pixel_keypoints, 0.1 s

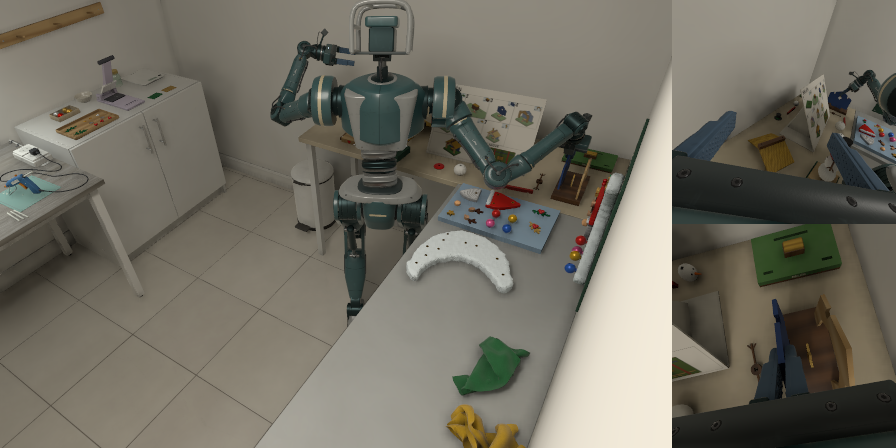R 861 -255 1801, 32 37 87, 84 30 -44, 6. L 71 -716 2104, 99 15 1, -9 65 -76, 110. Base. Camera 1148, -6 -77 -64

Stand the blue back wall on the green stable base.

R734367497729392496734394499 L488245500 B500500500
